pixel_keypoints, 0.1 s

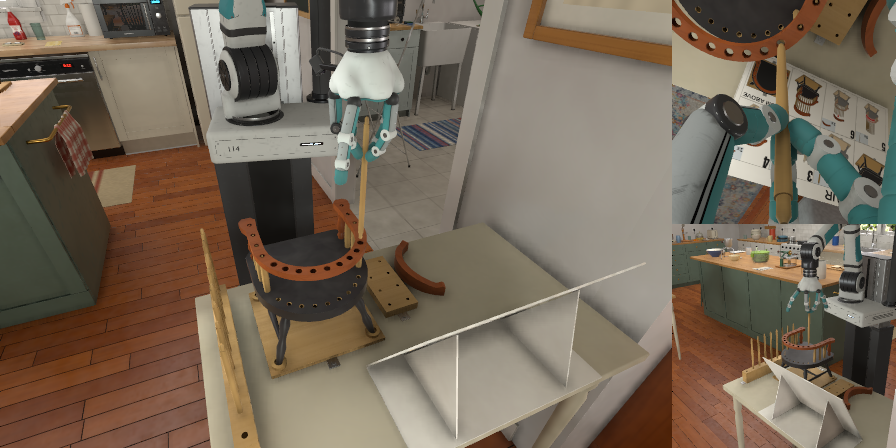R 47 -116 583, 3 82 57, 99 4 -11, 3, tips 0 -9 145, 90 -29 145, 5 7 146, -6 8 146, -90 -29 145. Base. Camera 662, 0 -82 -58

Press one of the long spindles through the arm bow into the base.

R528283514517399512539400509t500525480i500500500m485480482r516479482l500500500
